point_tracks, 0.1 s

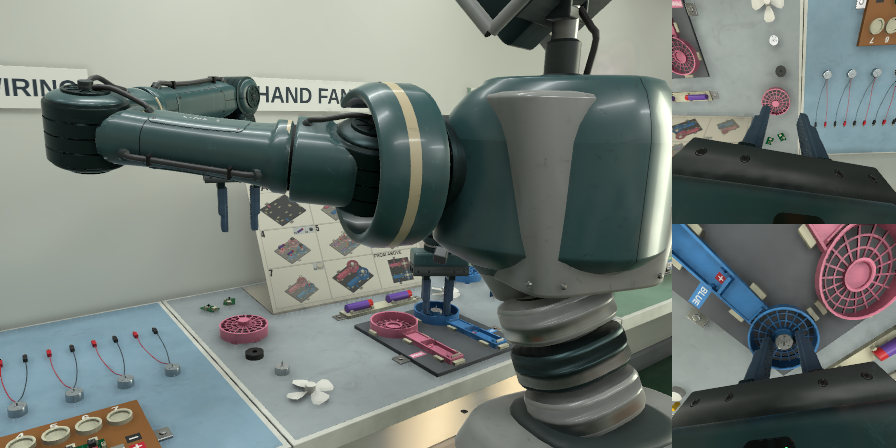R 206 171 1066, -2 98 20, -100 -1 -6, 32. L -163 -1 878, -1 98 21, -95 5 -30, 38. Base. Camera 417, 1 -98 -21
0: (438.7, 249.5, 1.042)
1: (447.8, 306.2, 1.068)
2: (422.8, 306.2, 1.065)
10: (236.5, 151.0, 0.852)
11: (221.0, 223.4, 0.869)
12: (255.9, 221.6, 0.886)
base: (0.000, 0.000, 0.000)

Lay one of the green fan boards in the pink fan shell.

0: (439.1, 242.3, 1.039)
1: (448.2, 299.2, 1.065)
2: (423.1, 299.3, 1.062)
10: (234.3, 155.9, 0.865)
11: (219.0, 227.2, 0.882)
12: (253.4, 225.2, 0.900)
